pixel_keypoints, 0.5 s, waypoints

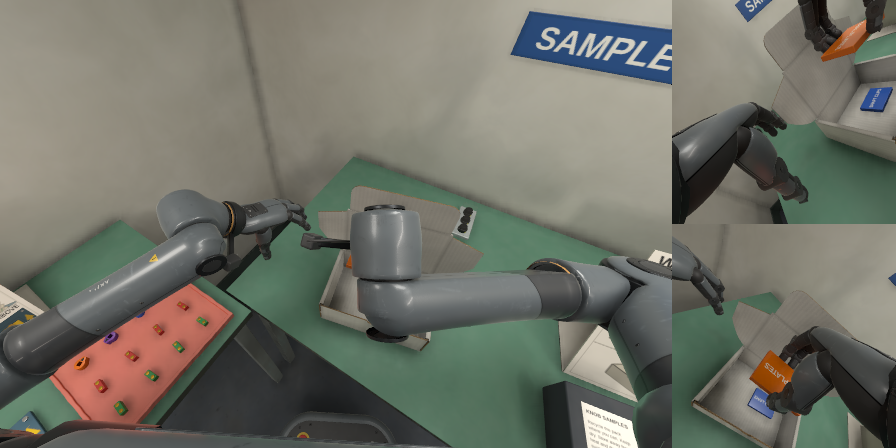R 65 63 501, -1 64 76, 30 -73 62, 51, tips 17 13 124, 27 81 125, 6 79 124, -15 78 121. L -112 32 599, 16 51 84, -72 65 -25, 90, tips 17 7 124, 28 -100 125, 6 -100 125, -17 -100 121. Base. Head 3 50. Camera 648, 0 -64 -77

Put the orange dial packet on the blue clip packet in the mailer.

R569535621556604612561569587t501513499i501494500m500494499r499498500 L428475499431544500466497498t500500500i500500500m500500500r500500500 B500500500
